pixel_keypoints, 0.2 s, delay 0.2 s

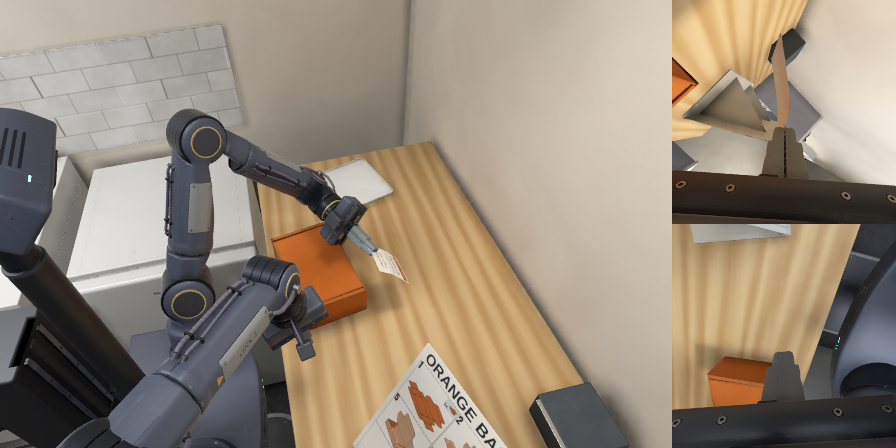R -57 215 832, 18 59 79, -84 51 -19, 0. L 76 54 982, 63 64 -45, 53 -77 -35, 0. Base. Camera 933, -6 -70 -72

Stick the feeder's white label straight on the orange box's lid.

R479596584496618586485628588 L459472530495511532489525532 B500500500
